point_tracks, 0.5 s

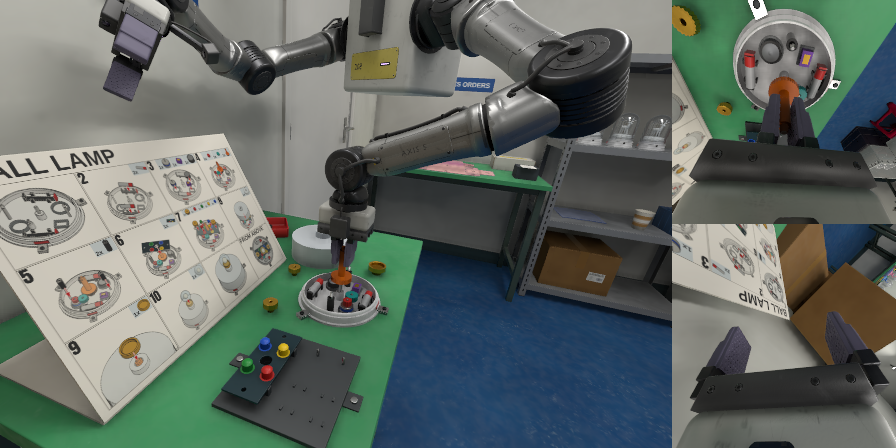R -305 -223 458, -7 94 -33, 66 -21 -72, 94. L 14 63 615, -7 93 36, 94 19 -30, 13. Base. Camera 380, 7 -93 -36
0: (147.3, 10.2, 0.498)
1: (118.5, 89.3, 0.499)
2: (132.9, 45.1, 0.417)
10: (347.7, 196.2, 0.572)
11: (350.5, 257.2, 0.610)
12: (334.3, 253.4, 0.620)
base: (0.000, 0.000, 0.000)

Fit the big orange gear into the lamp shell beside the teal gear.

0: (147.3, 10.2, 0.498)
1: (118.6, 89.4, 0.499)
2: (133.0, 45.2, 0.417)
10: (347.4, 198.8, 0.573)
11: (349.2, 259.2, 0.612)
12: (335.0, 255.9, 0.621)
